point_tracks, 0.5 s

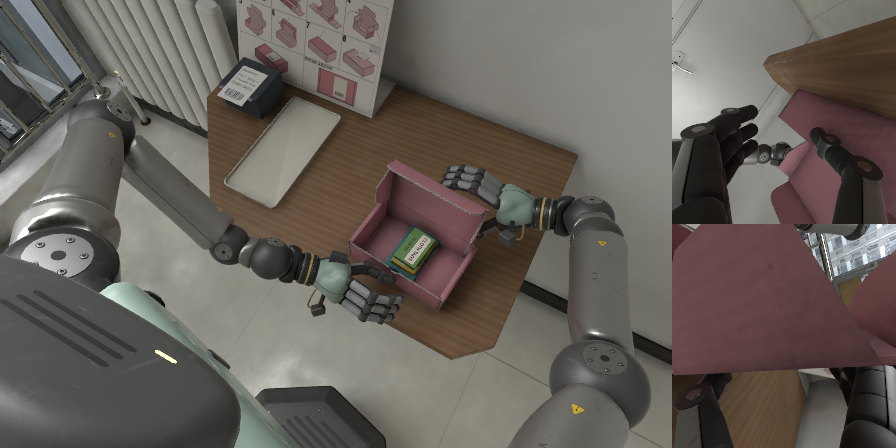R 231 -39 897, -87 -13 47, -22 -76 -61, 109, tips 0 -65 145, 23 62 147, 0 62 147, -23 63 147. L 101 130 872, 95 29 13, 4 -52 85, 60, tips 0 40 145, 23 -38 146, 0 -38 147, -23 -38 147. Base. Camera 913, -6 -47 -88
0: (518.1, 210.2, 0.841)
1: (455.0, 228.1, 0.937)
2: (450.8, 176.0, 0.858)
3: (0.000, -0.065, 0.145)
4: (0.023, 0.062, 0.147)
5: (0.000, 0.062, 0.147)
6: (-0.023, 0.063, 0.147)
10: (328.0, 274.3, 0.856)
11: (386.8, 278.4, 0.907)
12: (389.4, 305.8, 0.838)
13: (0.000, 0.040, 0.145)
14: (0.023, -0.038, 0.146)
15: (0.000, -0.038, 0.147)
16: (-0.023, -0.038, 0.147)
base: (0.000, 0.000, 0.000)

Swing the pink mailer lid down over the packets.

0: (518.7, 211.3, 0.840)
1: (455.4, 229.2, 0.936)
2: (451.3, 176.9, 0.857)
4: (0.023, 0.063, 0.147)
5: (0.000, 0.063, 0.147)
10: (328.3, 274.5, 0.857)
11: (386.9, 278.5, 0.908)
12: (389.6, 306.1, 0.839)
14: (0.023, -0.039, 0.147)
15: (0.000, -0.039, 0.147)
16: (-0.023, -0.039, 0.147)
